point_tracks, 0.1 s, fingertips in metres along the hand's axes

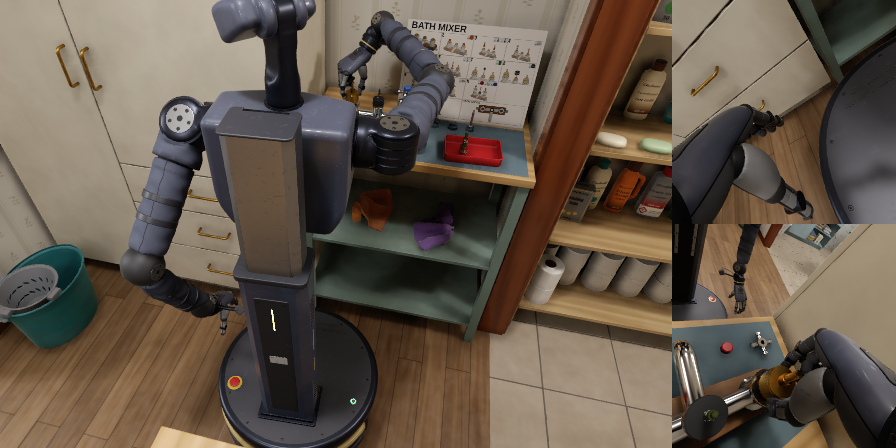R 49 -412 1461, -3 73 68, -88 31 -37, 24, tips 14 19 124, 15 72 126, 7 43 72, -10 40 64, -21 39 58. L -351 304 1519, -1 73 68, -16 67 -72, 96, tips 15 12 123, 21 -106 124, 4 -106 125, -13 -107 122, -28 -104 102. Base. Camera 1673, 1 -73 -68
0: (352.8, 55.5, 1.380)
1: (356.6, 91.2, 1.470)
2: (344.6, 94.1, 1.453)
3 thumb: (0.014, 0.019, 0.124)
4 index: (0.015, 0.072, 0.126)
5 middle: (0.007, 0.043, 0.072)
6 ring: (-0.010, 0.040, 0.064)
7 little: (-0.021, 0.039, 0.058)
10: (222.5, 292.5, 1.437)
11: (222.2, 330.3, 1.477)
12: (233.6, 301.4, 1.561)
13 thumb: (0.015, 0.012, 0.123)
14 index: (0.021, -0.106, 0.124)
15 middle: (0.004, -0.106, 0.125)
16 ring: (-0.013, -0.107, 0.122)
17 little: (-0.028, -0.104, 0.102)
base: (0.000, 0.000, 0.000)

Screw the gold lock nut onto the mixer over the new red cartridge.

0: (352.3, 55.4, 1.378)
1: (354.5, 91.3, 1.467)
2: (347.2, 93.7, 1.454)
3 thumb: (0.015, 0.019, 0.124)
4 index: (0.015, 0.069, 0.126)
5 middle: (0.007, 0.044, 0.075)
6 ring: (-0.010, 0.041, 0.066)
7 little: (-0.021, 0.039, 0.059)
